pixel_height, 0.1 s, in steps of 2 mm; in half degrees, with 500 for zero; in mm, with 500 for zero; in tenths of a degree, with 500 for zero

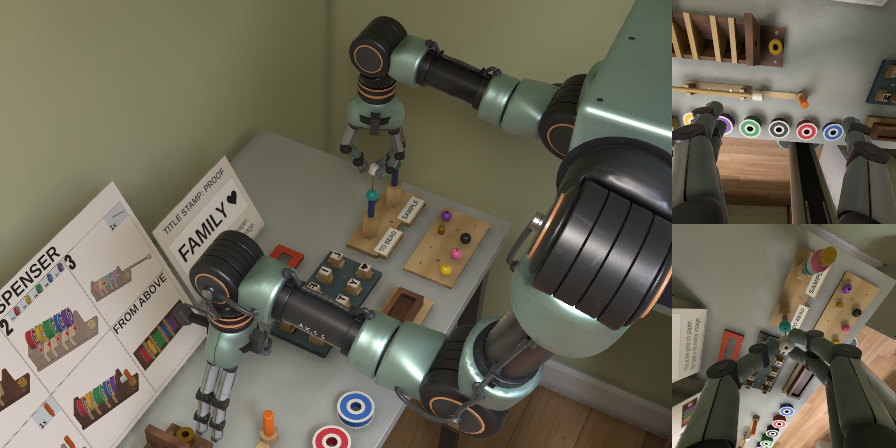R 79 1154 1274, 0 100 0, 100 0 -5, 9, tips 0 -13 145, 12 13 146, -12 13 146. L -112 1156 831, 0 100 0, 45 0 89, 126, tips 0 75 145, 12 -74 147, -12 -74 147. Base. Camera 2127, 1 71 70, 100 -2 0

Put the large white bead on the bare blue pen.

R372167483500500500491t500509496i500493497m500494498 L237386485500500500500 B500500500
